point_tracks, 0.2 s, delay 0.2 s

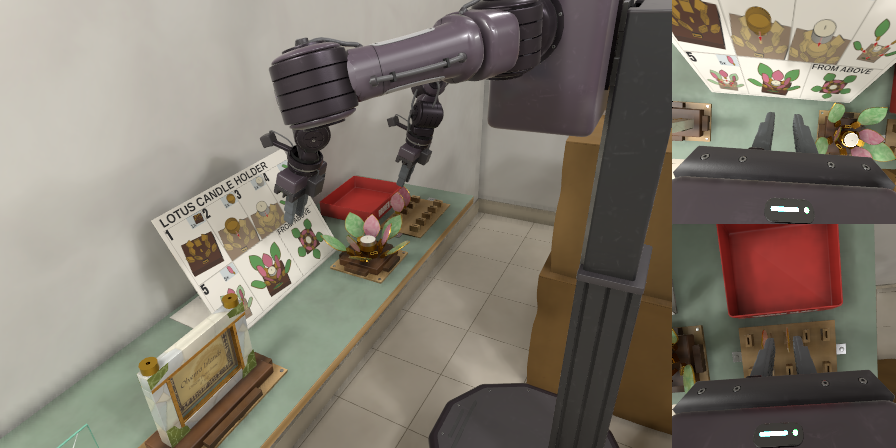R 191 -125 1429, -20 75 63, 54 -45 71, 24. L -88 -22 1073, -20 74 64, 55 -46 70, 24. Base. Camera 713, -9 -87 -48
0: (415.6, 142.4, 1.353)
1: (399.2, 181.6, 1.413)
2: (406.2, 175.6, 1.445)
10: (302.2, 166.6, 0.996)
11: (299.5, 207.9, 1.088)
12: (286.9, 217.2, 1.057)
base: (0.000, 0.000, 0.000)

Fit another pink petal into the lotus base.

0: (416.1, 142.1, 1.354)
1: (399.6, 181.4, 1.413)
2: (406.6, 175.4, 1.445)
10: (301.2, 165.7, 0.994)
11: (297.9, 207.6, 1.086)
12: (285.4, 216.8, 1.054)
